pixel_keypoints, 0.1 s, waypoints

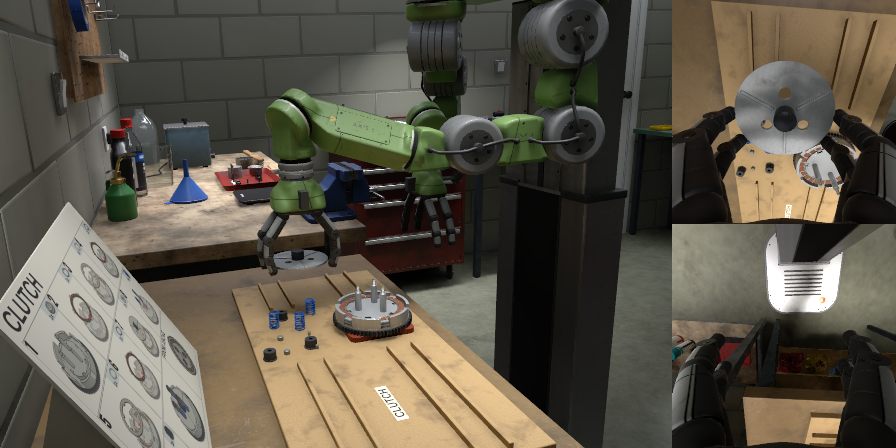R 211 20 1336, 4 96 26, 38 23 -90, 126, tips 18 -74 147, 18 74 147, -18 74 147, -18 -74 147. L -64 65 1028, 3 97 26, 94 -11 31, 106, tips 18 61 147, 18 -60 147, -18 -54 148, -18 54 148. Base. Camera 430, -4 -96 -26

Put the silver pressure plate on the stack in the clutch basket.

R589435499574501500606523500 L482443459517541449454550473t500498500i500504501m500498499r500502500 B500500500
